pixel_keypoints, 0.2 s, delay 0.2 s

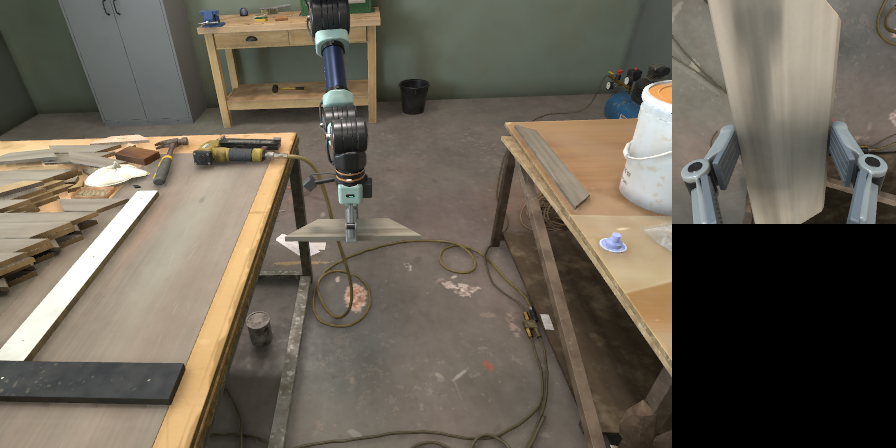R 39 9 1030, 5 83 56, 7 -56 82, 73. Base. Camera 779, -6 -83 -56

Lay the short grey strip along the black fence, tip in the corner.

R515438501516520505516489497 B578430500
